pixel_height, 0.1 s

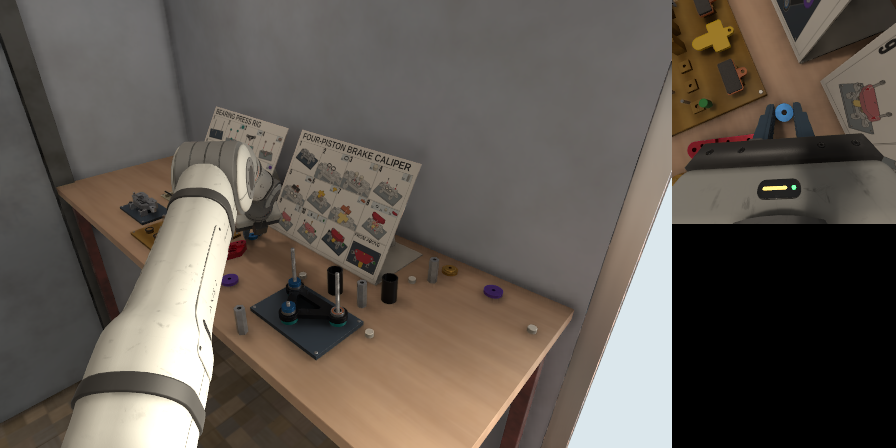R -230 550 987, -27 80 54, 90 0 45, 25. Base. Camera 571, -1 47 88, 100 1 0

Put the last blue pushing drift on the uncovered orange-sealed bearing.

R252231023500500500495 B500500500
